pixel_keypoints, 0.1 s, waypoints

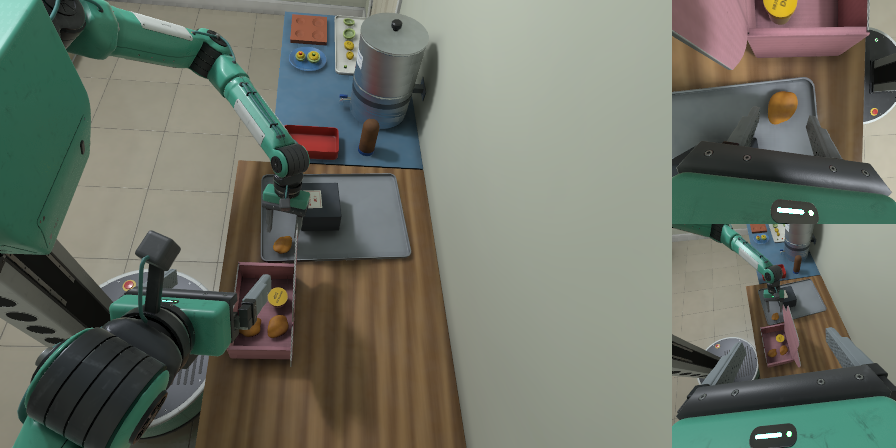R -145 71 515, 13 -25 96, 99 4 -13, 110. L -140 15 1133, -15 80 59, -98 -21 4, 64. Base. Camera 1043, 9 -54 -84

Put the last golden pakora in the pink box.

R328660498329582499431592498 L452450507434502505464511506 B500500500
